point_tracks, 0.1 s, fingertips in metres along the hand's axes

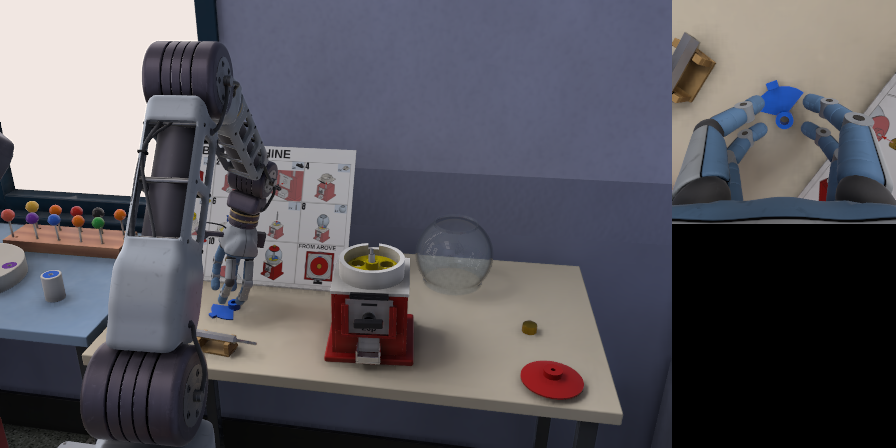R -222 137 1375, -24 92 30, -37 -37 85, 42, tips 18 -29 147, 18 29 147, -18 29 147, -18 -29 147. Base. Camera 728, -1 -91 -41
0: (238.6, 236.2, 1.339)
1: (230.7, 296.8, 1.348)
2: (223.5, 282.9, 1.401)
3 thumb: (0.018, -0.029, 0.147)
4 index: (0.018, 0.029, 0.147)
5 middle: (-0.018, 0.029, 0.147)
6 ring: (-0.018, -0.029, 0.147)
base: (0.000, 0.000, 0.000)

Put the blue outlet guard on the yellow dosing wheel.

0: (237.5, 245.0, 1.346)
1: (229.6, 305.1, 1.355)
2: (222.6, 291.1, 1.408)
3 thumb: (0.018, -0.030, 0.147)
5 middle: (-0.018, 0.028, 0.147)
6 ring: (-0.018, -0.030, 0.147)
